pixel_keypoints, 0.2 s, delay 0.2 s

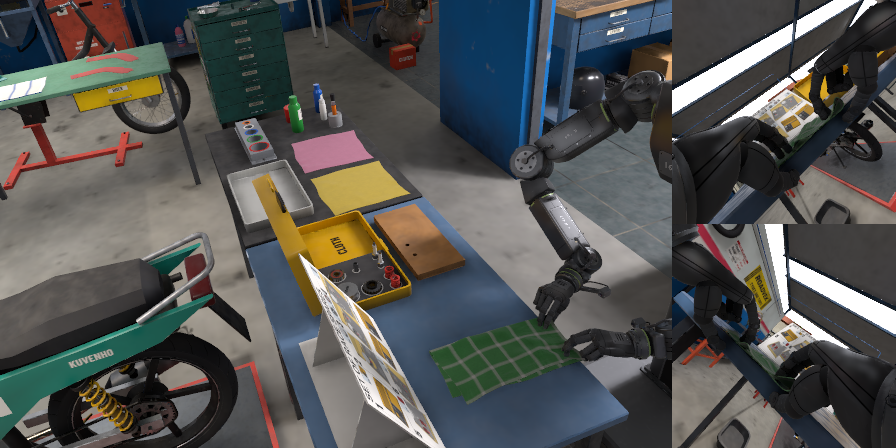R 493 236 1306, -43 90 1, -57 -27 -78, 17, tips 13 27 103, 20 57 105, 5 57 104, -8 34 51, -18 33 46. L 525 289 1228, -65 60 47, 76 55 35, 22, tips 13 -25 103, 20 -60 106, 5 -60 105, -8 -35 51, -17 -33 46. Base. Camera 993, -12 -81 -57

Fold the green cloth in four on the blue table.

R733577501711646494708643500t499502501i500494499m500496501r500499505l500500504 L787650502741695500732684501t499501501i500503499m500502500r500501505l500500504 B500500500
